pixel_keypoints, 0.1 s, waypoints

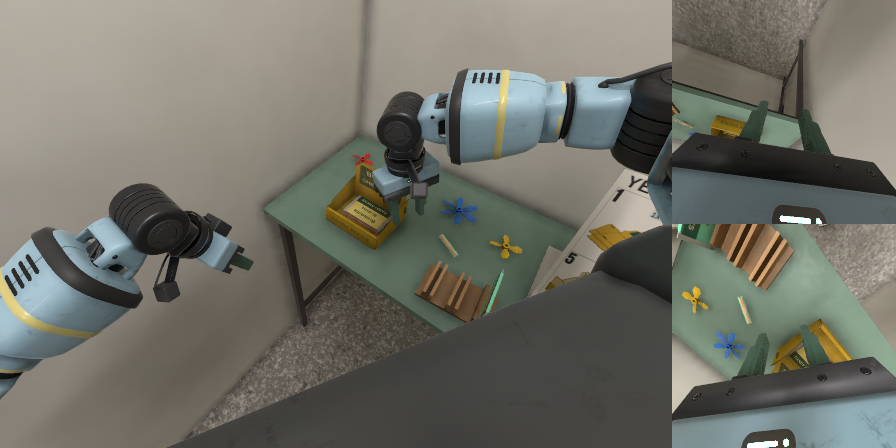R 148 -22 631, 20 67 71, -92 37 -9, 44. L -190 64 578, 22 34 92, -85 -39 34, 44. Base. Head -21 50. Camera 595, 0 -65 -76

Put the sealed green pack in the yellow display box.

R605430443614503436581508451 L359522500387538500412559501 B501500500
